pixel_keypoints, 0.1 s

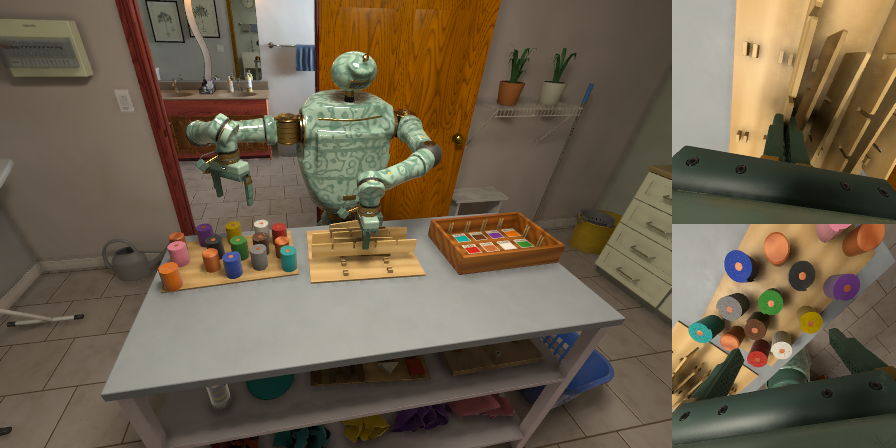R -319 -84 986, -3 84 54, -90 -26 35, 110. L 95 67 1020, -2 85 53, -12 -53 84, 4. Base. Camera 1492, 2 -85 -53

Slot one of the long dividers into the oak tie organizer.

R392405500 L534460473530509471532512479 B500500500
